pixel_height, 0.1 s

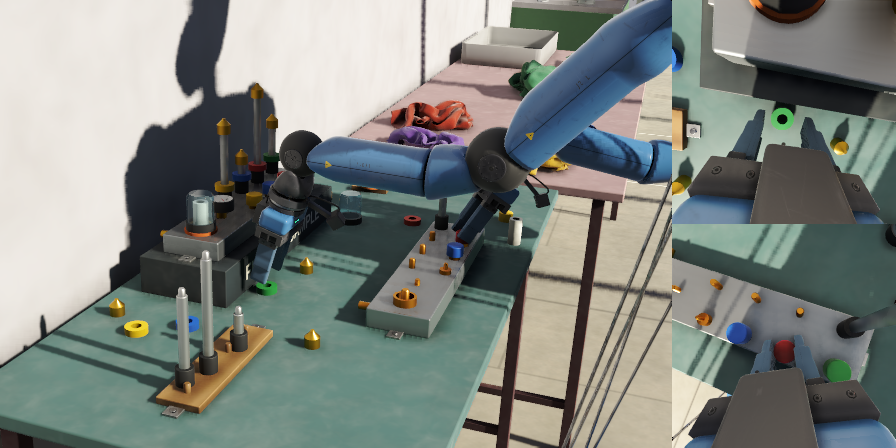R 259 592 1560, -54 84 -9, -17 0 99, 29. L -101 611 1405, -26 96 10, 35 -1 94, 52. Base. Camera 655, 1 35 94, 100 -3 0

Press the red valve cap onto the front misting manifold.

R462240042500500498486 L265268042500500500500 B500500500
